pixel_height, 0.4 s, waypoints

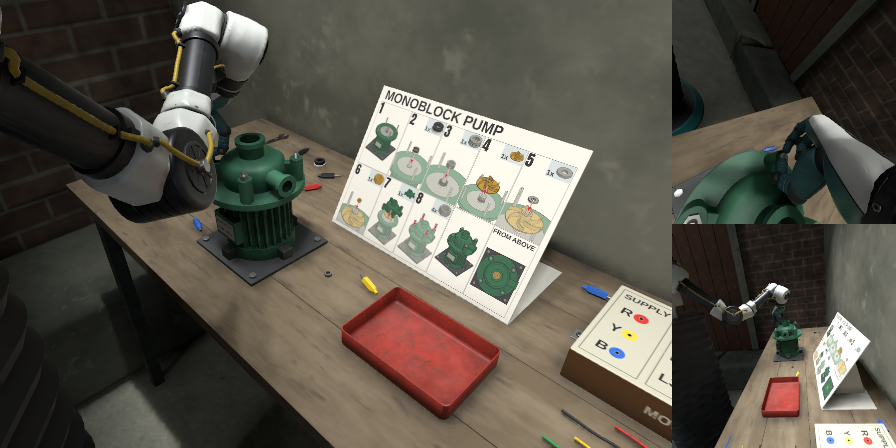R -236 400 799, 9 100 0, -97 9 23, 2, tips 18 34 106, 19 58 107, 6 44 64, -10 42 57, -22 41 52. Base. Camera 592, -1 57 82, 100 1 0

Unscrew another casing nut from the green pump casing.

R208157190505559500506t500495500i500504500m500500501r500500501l500500501 B500500500
